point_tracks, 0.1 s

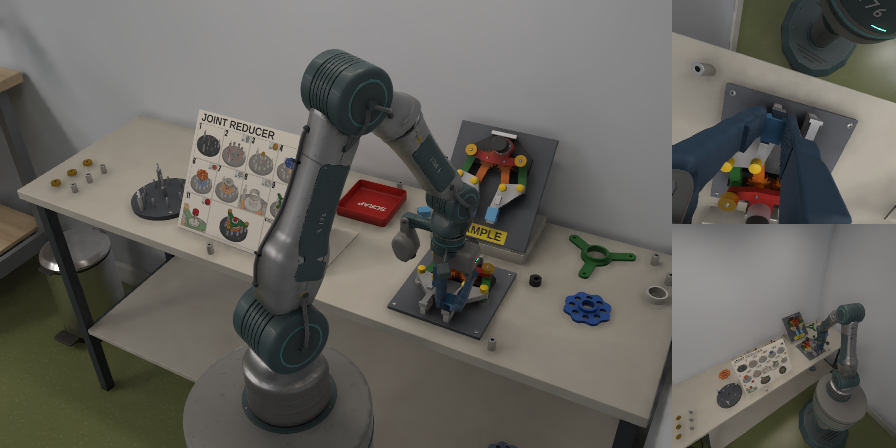R 222 157 1480, 2 83 56, -86 -27 43, 23. Base. Camera 1911, -5 -81 -59
0: (446.7, 252.2, 1.412)
1: (452.6, 302.3, 1.470)
2: (433.3, 295.7, 1.489)
base: (0.000, 0.000, 0.000)

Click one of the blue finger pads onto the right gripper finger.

0: (447.0, 253.2, 1.414)
1: (447.7, 301.4, 1.477)
2: (438.6, 298.4, 1.486)
